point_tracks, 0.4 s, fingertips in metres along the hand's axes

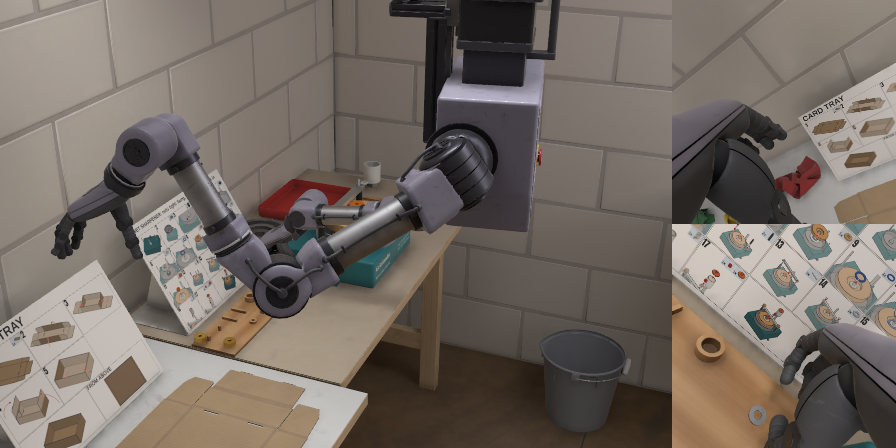R -166 123 2422, 1 90 43, -95 -12 28, 18, tips 16 23 108, 23 69 109, 5 44 74, -11 40 66, -27 37 59. L -384 41 1497, 1 90 43, 97 9 -22, 96, tips 15 12 123, 26 -105 124, 5 -106 125, -16 -106 122, -40 -102 103. Base. Camera 1202, -1 -90 -43
0: (271.2, 228.6, 2.371)
1: (279.6, 270.0, 2.417)
2: (266.4, 268.1, 2.428)
3 thumb: (0.016, 0.023, 0.108)
4 index: (0.023, 0.069, 0.109)
5 middle: (0.005, 0.044, 0.074)
6 ring: (-0.011, 0.040, 0.066)
7 little: (-0.027, 0.037, 0.059)
10: (93.6, 181.0, 1.446)
11: (135.1, 251.4, 1.485)
12: (70.9, 244.6, 1.510)
13 thumb: (0.015, 0.012, 0.123)
14 index: (0.026, -0.105, 0.124)
15 middle: (0.005, -0.106, 0.125)
16 ring: (-0.016, -0.106, 0.122)
17 little: (-0.040, -0.102, 0.103)
base: (0.000, 0.000, 0.000)

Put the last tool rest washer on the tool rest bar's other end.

0: (272.0, 240.2, 2.387)
1: (280.5, 281.1, 2.432)
2: (267.2, 279.2, 2.443)
6 ring: (-0.012, 0.040, 0.065)
7 little: (-0.027, 0.038, 0.058)
10: (93.5, 181.0, 1.446)
11: (135.1, 251.4, 1.485)
12: (70.8, 244.6, 1.510)
